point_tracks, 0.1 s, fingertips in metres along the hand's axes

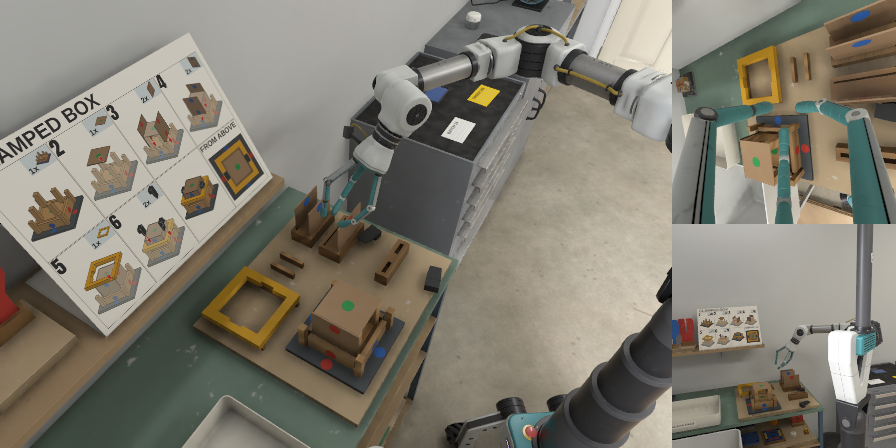R -5 -19 1120, -51 75 42, 79 22 57, 36, tips 0 -24 200, 21 12 200, -21 13 200. Base. Camera 1027, 1 -68 -73
0: (361.0, 172.2, 1.070)
1: (322.6, 211.5, 1.105)
2: (342.4, 217.2, 1.136)
3 thumb: (0.000, -0.024, 0.200)
4 index: (0.021, 0.012, 0.200)
5 middle: (-0.021, 0.013, 0.200)
base: (0.000, 0.000, 0.000)

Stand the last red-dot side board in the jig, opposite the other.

0: (366.0, 153.2, 1.141)
1: (333.2, 195.7, 1.154)
2: (351.2, 201.7, 1.188)
5 middle: (-0.021, 0.012, 0.200)
